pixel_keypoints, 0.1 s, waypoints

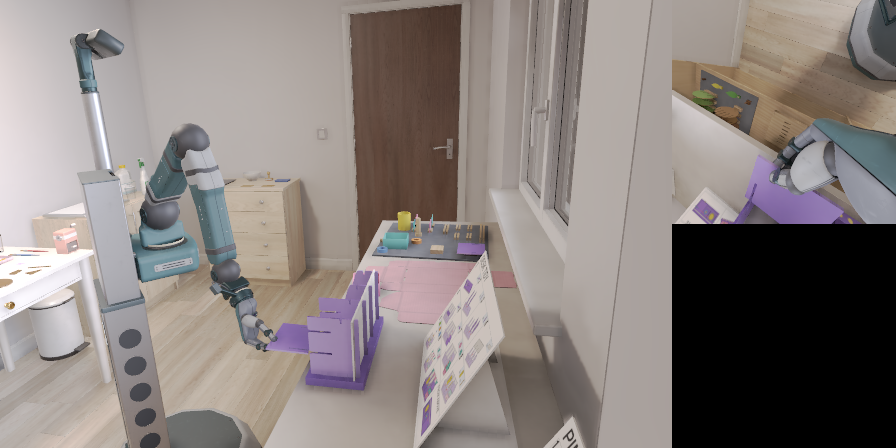R -156 288 1146, 79 23 -57, -13 97 22, 0, tips 16 40 124, 21 54 125, 5 52 125. Base. Camera 669, -5 -96 -28

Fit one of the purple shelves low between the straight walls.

R404651503436668501436679501t501518493i499490496m500493496 B500500500
